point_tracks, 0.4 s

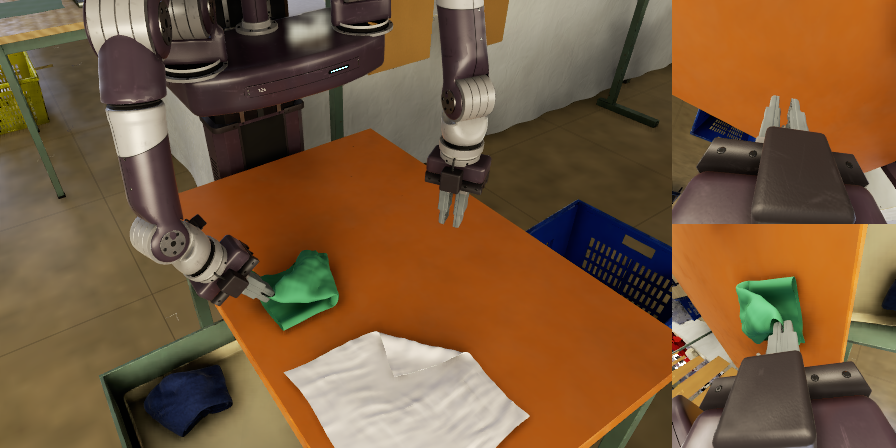R -123 113 885, 53 43 73, -66 75 4, 2. L 204 -14 927, 2 79 61, -89 -27 37, 15. Base. Camera 1481, -3 -79 -62
0: (212.2, 263.4, 0.797)
1: (266.4, 285.0, 0.884)
2: (257.7, 294.7, 0.885)
10: (458.5, 156.1, 0.853)
11: (440.8, 212.6, 0.933)
12: (459.9, 217.7, 0.920)
base: (0.000, 0.000, 0.000)

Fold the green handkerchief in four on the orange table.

0: (200.9, 285.2, 0.808)
1: (260.3, 298.2, 0.893)
2: (252.4, 308.6, 0.896)
10: (458.6, 156.4, 0.853)
11: (440.7, 212.8, 0.933)
12: (459.8, 217.9, 0.920)
